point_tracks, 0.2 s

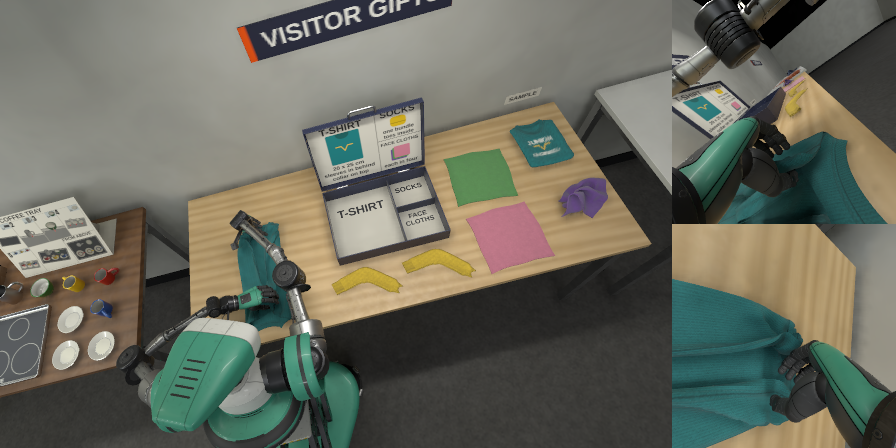R -326 40 1687, 63 28 73, -73 -13 68, 32, tips 15 23 124, 21 70 125, 4 69 125, -13 69 122, -27 71 109. L -253 316 1521, 59 28 75, -74 55 38, 33, tips 15 -23 125, 21 -71 126, 4 -71 125, -13 -71 121, -27 -73 109. Base. Camera 2270, -16 -46 -87
0: (238.4, 224.7, 1.599)
1: (264.1, 233.1, 1.669)
2: (257.1, 231.3, 1.704)
3: (0.015, 0.023, 0.124)
4: (0.021, 0.070, 0.125)
5: (0.004, 0.069, 0.125)
6: (-0.013, 0.069, 0.122)
7: (-0.027, 0.071, 0.109)
10: (247.6, 298.8, 1.430)
11: (266.3, 306.1, 1.531)
12: (275.4, 299.7, 1.510)
13: (0.015, -0.023, 0.125)
14: (0.021, -0.071, 0.126)
15: (0.004, -0.071, 0.125)
16: (-0.013, -0.071, 0.121)
17: (-0.027, -0.073, 0.109)
base: (0.000, 0.000, 0.000)

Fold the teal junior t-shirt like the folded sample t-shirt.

0: (238.6, 224.5, 1.597)
1: (263.8, 233.2, 1.670)
2: (256.8, 231.4, 1.703)
3: (0.015, 0.024, 0.124)
4: (0.021, 0.070, 0.126)
5: (0.004, 0.068, 0.125)
7: (-0.027, 0.072, 0.109)
10: (247.3, 299.0, 1.429)
11: (265.8, 306.3, 1.530)
12: (274.9, 300.0, 1.510)
14: (0.021, -0.070, 0.126)
16: (-0.012, -0.071, 0.121)
